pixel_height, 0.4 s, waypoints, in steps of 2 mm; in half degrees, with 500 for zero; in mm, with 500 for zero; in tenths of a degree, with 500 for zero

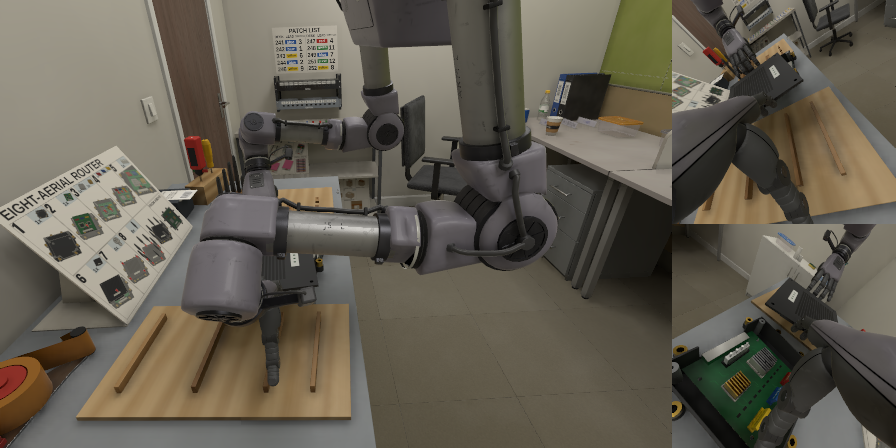R -169 411 773, 8 100 1, 13 0 -99, 96, tips 16 -38 107, 29 132 104, 5 132 106, -19 134 101, -45 125 81. L -110 413 398, 8 100 2, 17 0 -98, 96, tips 15 37 107, 29 -133 104, 5 -132 106, -19 -134 101, -45 -125 82. Base. Camera 1366, -2 47 88, 100 3 0

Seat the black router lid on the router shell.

R273225478501499500500t500500500i500501500m500518485r500500501l500500500 L273335478500501500500t500500500i500499499m500481485r500499499l500500500 B500486474
